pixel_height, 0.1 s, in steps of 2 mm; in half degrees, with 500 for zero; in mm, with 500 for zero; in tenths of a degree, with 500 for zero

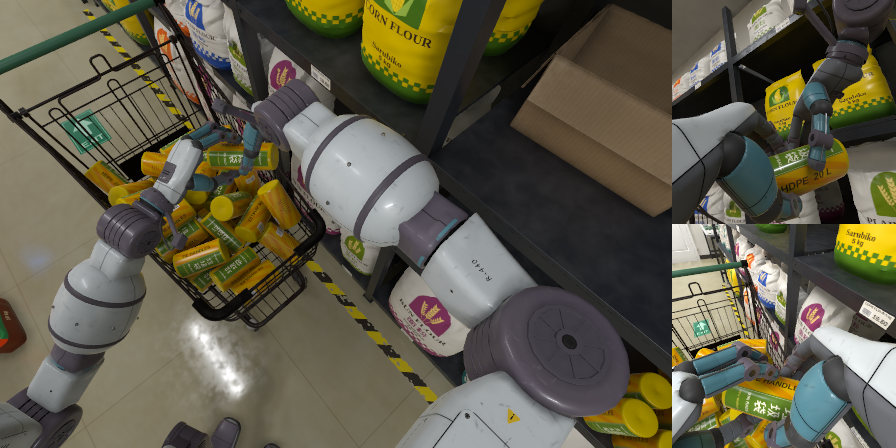R -178 603 479, -45 89 -12, 4 15 99, 69, tips 22 14 153, 30 103 155, 6 104 155. L -218 612 478, 60 53 60, -8 79 -61, 52, tips 21 -19 153, 30 -93 154, 6 -91 154. Base. Camera 1675, 1 89 46, 100 -2 0

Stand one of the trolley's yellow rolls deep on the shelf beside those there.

R248152536500500500495t500505500i500498500m500502500 L231155532500500500485t503476496i499515497m500506499 B500500500
